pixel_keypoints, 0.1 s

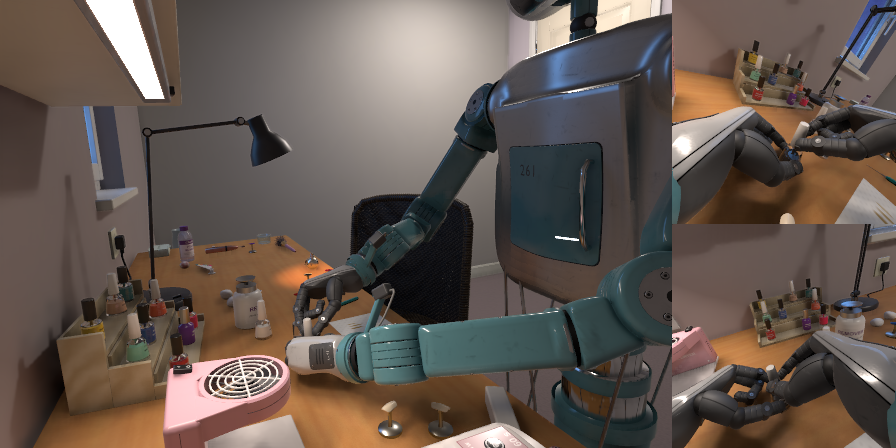R -43 179 680, -21 74 -64, -95 -1 30, 2, tips 21 34 124, 16 57 123, 7 45 62. L -41 214 672, -6 32 95, 99 -7 9, 11, tips 19 -28 124, 16 -65 125, 7 -44 63. Camera 339, -5 -98 -17

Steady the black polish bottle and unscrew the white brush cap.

R489570499479657499470655496t500540477i507468481m500500500 L475688503482688502470690503t500461481i507537481m500500500
